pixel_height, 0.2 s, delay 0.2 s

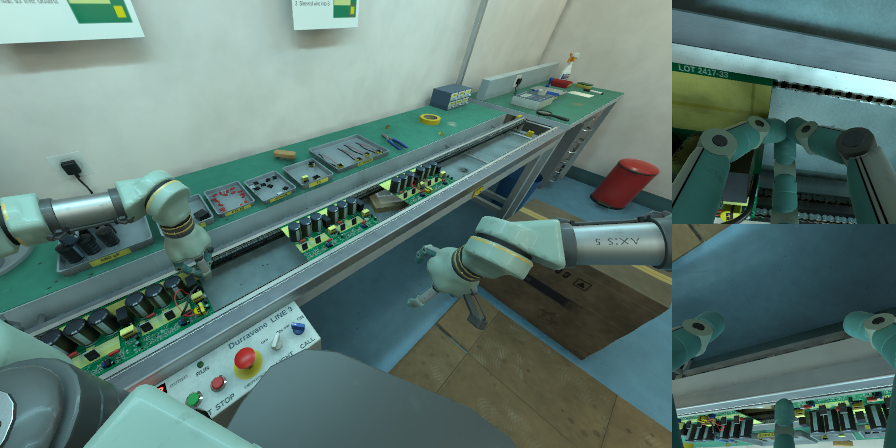R 218 474 331, -8 92 38, -95 -19 25, 100, tips 0 -58 147, 50 29 147, -50 29 147. L -323 524 393, 0 100 0, 22 0 97, 0, tips 0 9 146, 6 -2 145, -7 -3 147. Base. Head 22 42. Camera 600, 1 67 74, 100 -2 0

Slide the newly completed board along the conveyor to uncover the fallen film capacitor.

R428283127500500500501t500500500i500499500m500500500 L197274075500500500500t500497499i498500500m504502498 B500500500 E500500
